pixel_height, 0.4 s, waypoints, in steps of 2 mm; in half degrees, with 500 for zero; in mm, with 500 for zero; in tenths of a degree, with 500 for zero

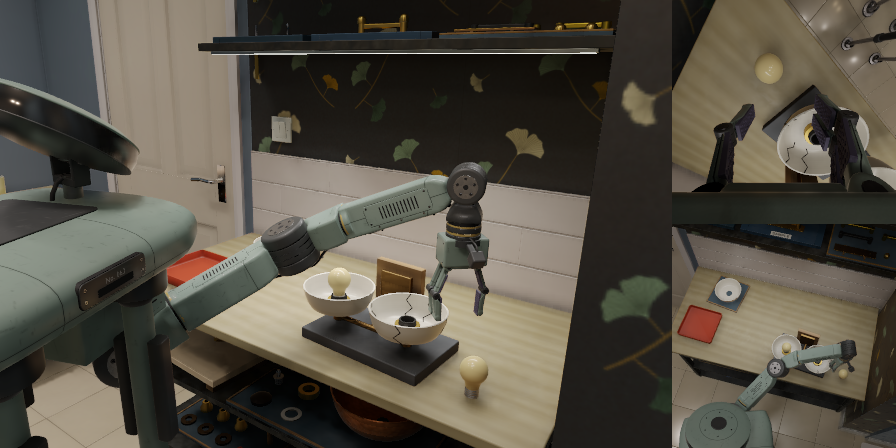R 239 442 925, 0 100 0, -99 0 -13, 74. Base. Camera 1455, 0 29 96, 100 -1 0

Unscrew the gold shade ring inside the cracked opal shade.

R423288514500582501500
